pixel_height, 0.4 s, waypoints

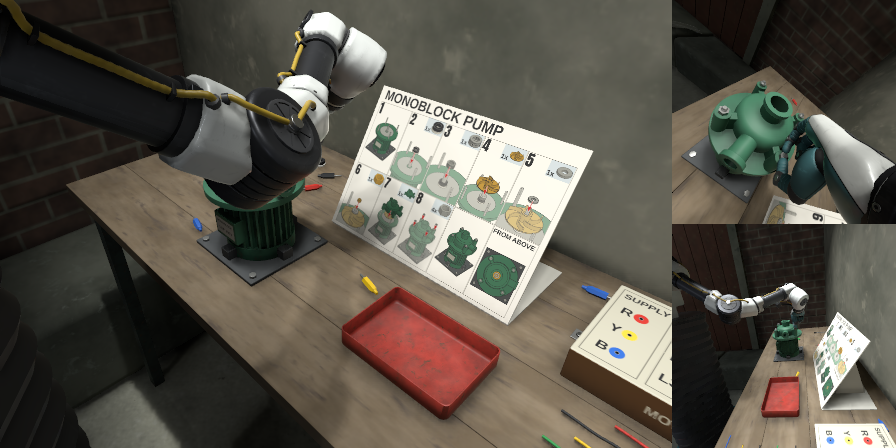R -76 400 796, -8 100 0, -78 -7 63, 2, tips 18 34 106, 19 58 108, 7 45 63, -10 42 56, -22 42 51. Base. Camera 592, -1 57 82, 100 1 0

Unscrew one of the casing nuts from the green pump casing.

R296157191494566500505t500496501i500504500m500500500r500500500l500500500 B500500500
